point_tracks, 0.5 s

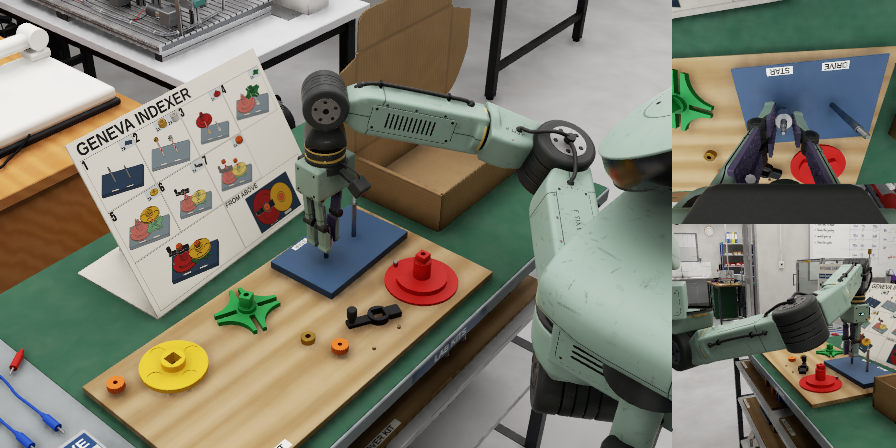R -16 17 1415, 0 81 59, 69 -43 58, 20. Base. Camera 926, 0 -81 -59
0: (324.4, 171.2, 1.343)
1: (316.4, 238.5, 1.403)
2: (333.7, 227.9, 1.426)
base: (0.000, 0.000, 0.000)

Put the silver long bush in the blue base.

0: (324.6, 184.5, 1.358)
1: (318.3, 249.5, 1.420)
2: (331.8, 241.0, 1.438)
